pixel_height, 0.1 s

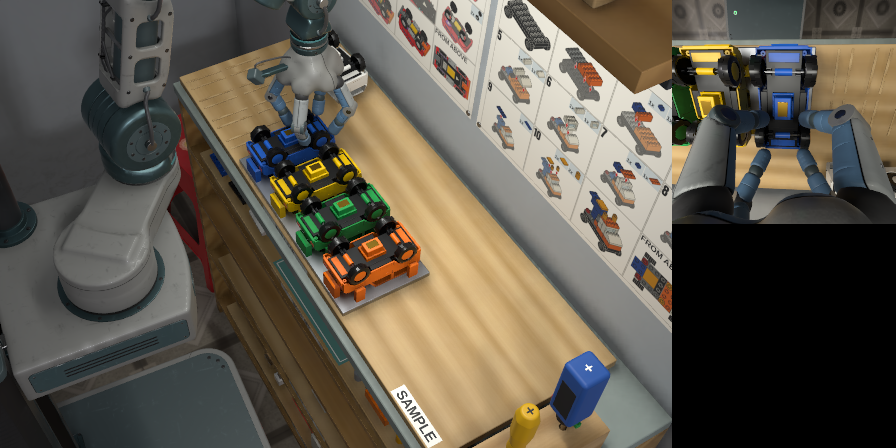R -39 1034 1065, 0 100 -5, 27 5 96, 59, tips 0 -39 158, 40 0 157, 0 39 158, -39 0 157. Base. Camera 1135, 0 78 63, 100 0 0

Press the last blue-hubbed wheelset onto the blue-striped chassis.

R309112121500500500502t500497500i503500500m500503500r497500500 B500500500
